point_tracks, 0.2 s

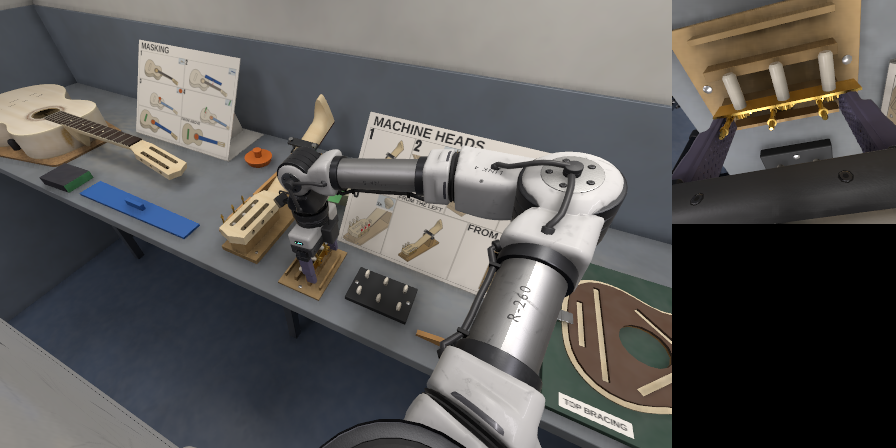R -29 78 670, 13 75 65, 44 -63 64, 88. Camera 1416, 0 -71 -71
0: (311.6, 217.1, 0.592)
1: (309.2, 278.2, 0.636)
2: (332.6, 242.4, 0.705)

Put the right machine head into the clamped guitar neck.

0: (311.3, 215.0, 0.589)
1: (310.0, 274.8, 0.636)
2: (331.4, 242.3, 0.698)
